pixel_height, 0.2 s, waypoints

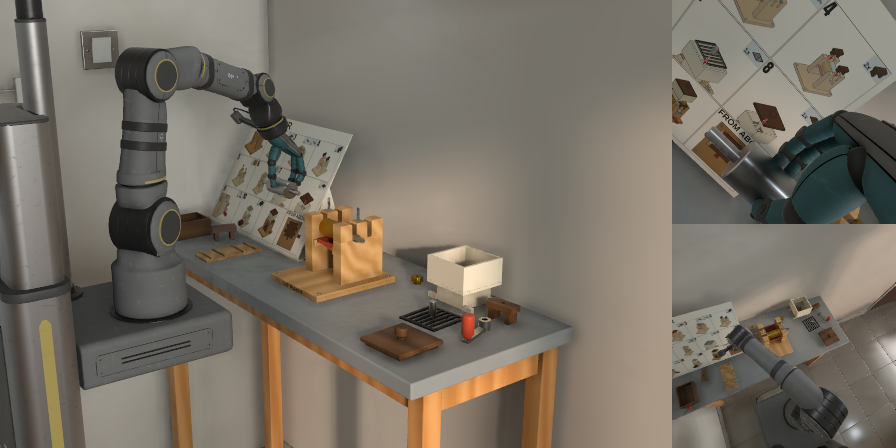R -118 436 1813, -17 98 -11, 80 20 57, 29, tips 13 18 104, 18 59 105, 3 60 105. Base. Camera 610, 0 28 96, 100 1 0

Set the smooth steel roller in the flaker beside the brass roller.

R298169208494499507485t502526492i499483495m500491497 B500500500
